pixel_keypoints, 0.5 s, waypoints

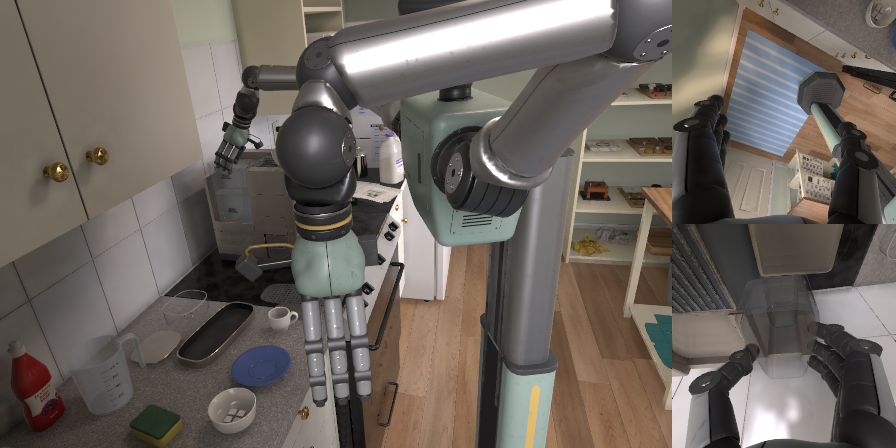R -364 -208 1570, -35 78 51, -33 41 -85, 56, tips 0 -38 145, 23 35 147, 0 35 147, -23 35 147. L 1 139 535, 9 91 41, -7 -40 91, 126, tips 0 76 145, 23 -74 147, 0 -74 147, -23 -74 147. Base. Camera 790, -9 -91 -41

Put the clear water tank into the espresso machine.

R404365501400408497390415505t500534490i500480496m500479496r500481495 L491540499497622499505743499 B500500500
